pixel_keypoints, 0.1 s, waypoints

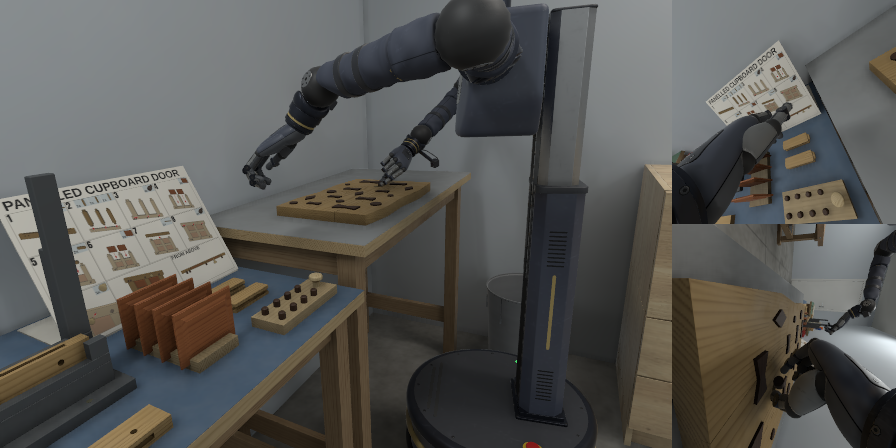R 153 -138 1385, -73 65 22, -6 26 -96, 17, tips 15 25 124, 16 69 125, 6 44 74, -10 40 66, -21 39 60. L -113 -73 876, 5 96 27, 95 3 -30, 0, tips 64 -96 80, 23 -81 105, 5 -84 111, -13 -78 106, -32 -69 91. Base. Camera 1133, -5 -96 -27

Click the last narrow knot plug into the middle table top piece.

R573400500545436497545437504t500500500i500500500m501500499r500500500l501500499 L440359501t499500500i500500500m500500500r500500500l500499501 B500500500
